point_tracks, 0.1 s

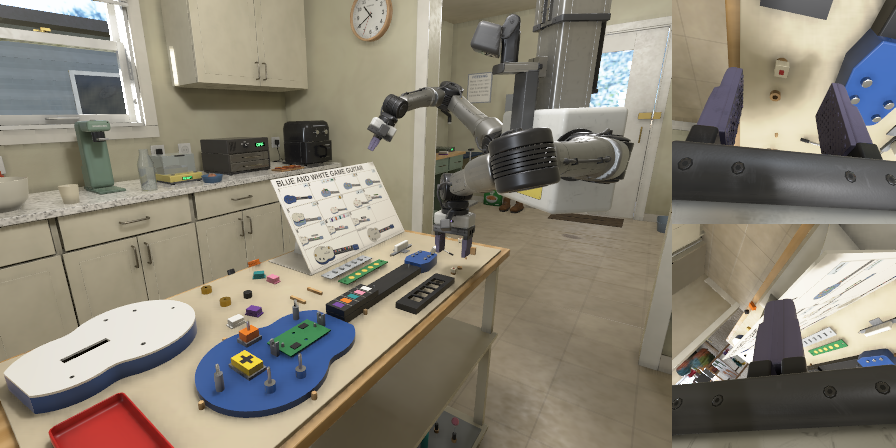R 136 -293 1409, -50 85 19, 87 46 20, 0. L 320 70 1008, 3 96 26, -77 -15 63, 61. Base. Camera 436, -3 -96 -27
0: (387.0, 118.2, 1.386)
1: (368.4, 145.1, 1.407)
2: (372.8, 147.7, 1.411)
10: (454.3, 205.7, 0.977)
11: (438.0, 245.7, 1.034)
12: (466.5, 251.3, 0.983)
base: (0.000, 0.000, 0.000)

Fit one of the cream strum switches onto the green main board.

10: (454.6, 206.8, 0.978)
11: (443.6, 247.6, 1.025)
12: (460.4, 251.1, 0.995)
